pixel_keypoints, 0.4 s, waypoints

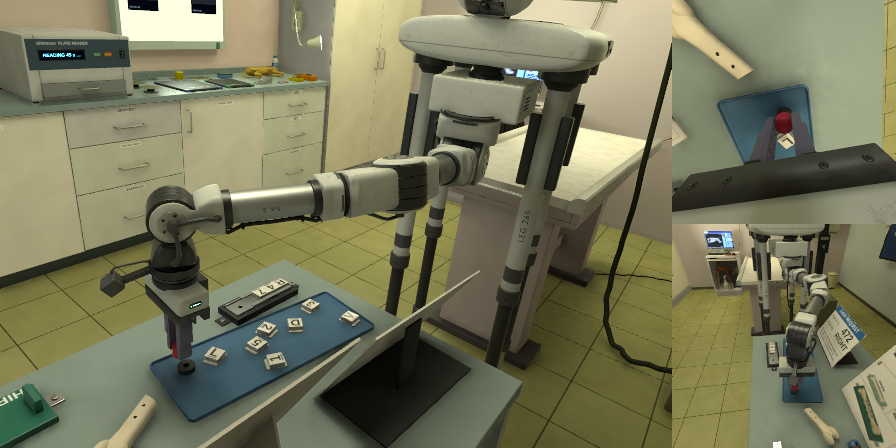R -244 189 743, -9 91 41, -69 -36 63, 22. Camera 552, 8 -91 -41

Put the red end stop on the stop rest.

R340587503348693507339677498
